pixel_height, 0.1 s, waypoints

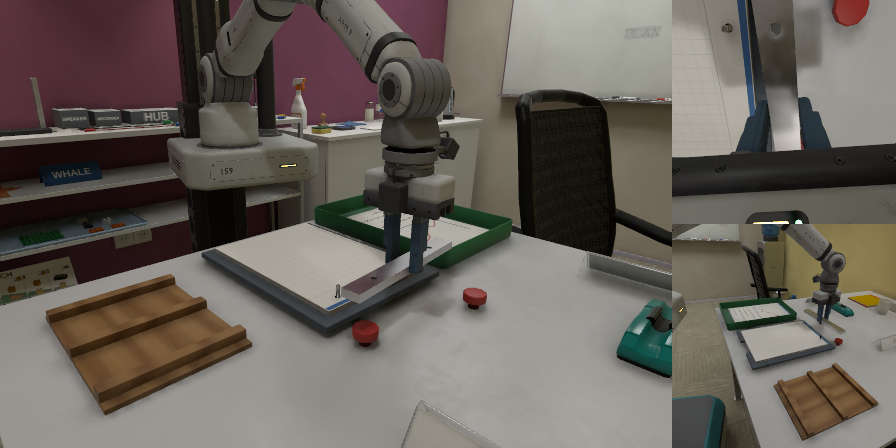R 96 239 554, 1 100 -1, 76 -1 -65, 27. Base. Camera 318, 0 32 95, 100 -1 0

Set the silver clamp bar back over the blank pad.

R380252078500502500490 B500500500
